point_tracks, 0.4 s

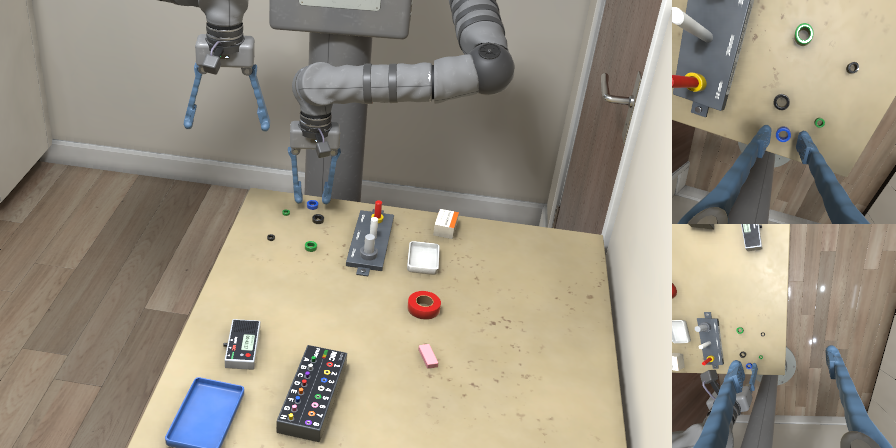R -199 -187 1680, -5 82 57, -100 -3 -4, 124. L -49 -62 1926, -5 84 54, -100 -3 -5, 40. Camera 1083, 5 -82 -57
0: (224.6, 60.3, 1.612)
1: (265.5, 121.9, 1.683)
2: (186.6, 119.4, 1.677)
10: (313.6, 143.0, 1.861)
11: (297.2, 193.3, 1.925)
12: (325.9, 194.1, 1.927)

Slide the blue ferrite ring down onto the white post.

0: (224.7, 60.3, 1.612)
1: (265.6, 121.9, 1.683)
2: (186.7, 119.5, 1.677)
10: (314.2, 148.3, 1.864)
11: (297.9, 198.4, 1.928)
12: (326.6, 199.1, 1.930)
